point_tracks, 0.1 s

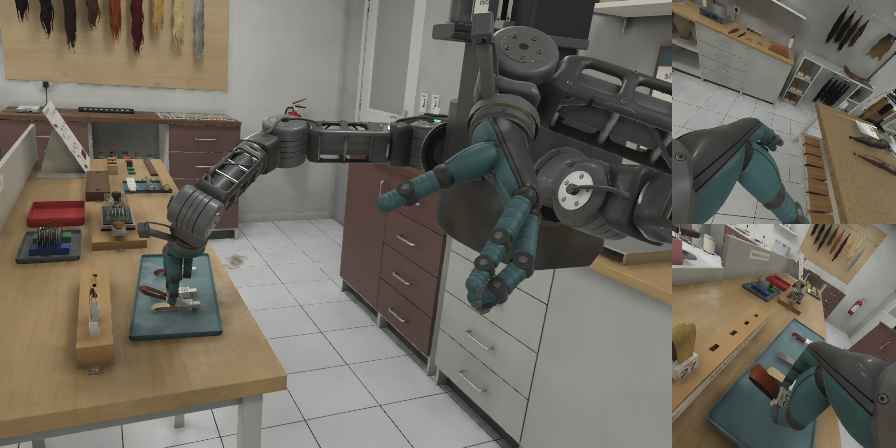R -318 135 1046, -16 96 25, -36 -29 89, 14, tips 15 26 124, 15 65 125, 7 45 64, -10 42 57. L 80 13 452, -79 59 -14, -53 -57 62, 96, tips 15 12 123, 21 -106 124, 4 -106 125, -13 -107 122. Base. Camera 512, 8 -96 -28
0: (175.6, 233.9, 1.016)
1: (171.2, 296.6, 1.031)
2: (169.6, 289.5, 1.061)
3: (0.015, 0.026, 0.124)
4: (0.015, 0.065, 0.125)
5: (0.007, 0.045, 0.064)
6: (-0.010, 0.042, 0.057)
10: (537.2, 156.1, 0.469)
11: (389.2, 200.8, 0.489)
12: (479.4, 282.9, 0.416)
13: (0.015, 0.012, 0.123)
14: (0.021, -0.106, 0.124)
15: (0.004, -0.106, 0.125)
16: (-0.013, -0.107, 0.122)
base: (0.000, 0.000, 0.000)

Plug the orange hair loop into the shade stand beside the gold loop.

0: (175.9, 226.9, 1.019)
1: (159.9, 287.3, 1.031)
2: (159.1, 283.3, 1.048)
3: (0.016, 0.032, 0.123)
4: (0.016, 0.058, 0.124)
5: (0.007, 0.044, 0.064)
10: (537.2, 156.0, 0.469)
11: (389.2, 200.7, 0.488)
12: (479.4, 282.7, 0.416)
